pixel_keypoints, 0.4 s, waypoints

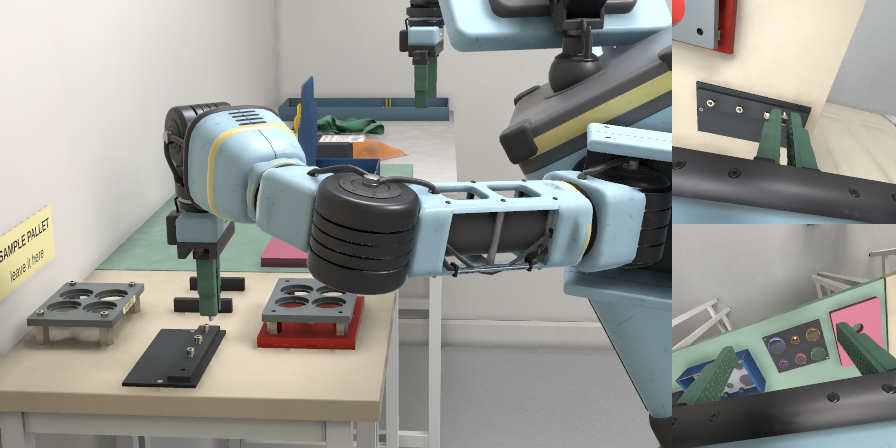R 157 -224 1812, 2 96 26, -22 26 -94, 110. L -152 96 1256, 1 96 27, -9 27 -96, 8. Base. Camera 511, -2 -96 -26

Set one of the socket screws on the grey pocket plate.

R589204500 L462453546463594549464586542
